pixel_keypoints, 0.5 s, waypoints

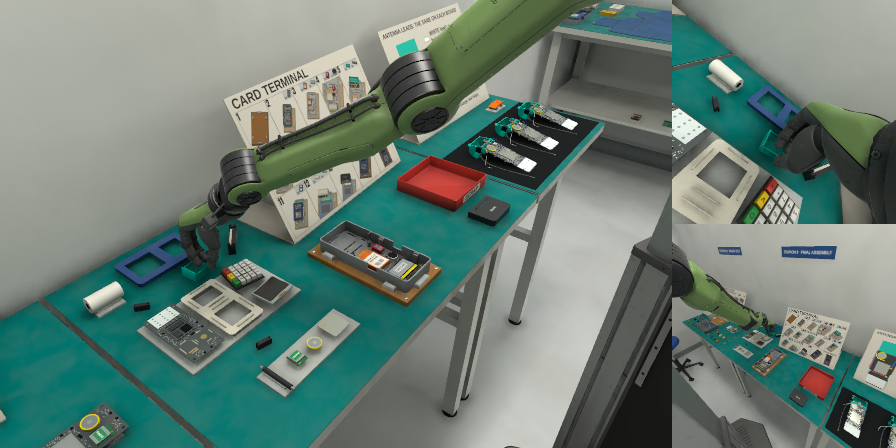R -234 65 948, 0 82 57, -84 -31 45, 9, tips 15 35 125, 24 59 125, 6 59 125, -10 40 67. Base. Camera 1443, 0 -82 -57

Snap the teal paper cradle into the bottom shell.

R360474504375560506365553503t500500500i500500500m500500500r500500500 B500500500
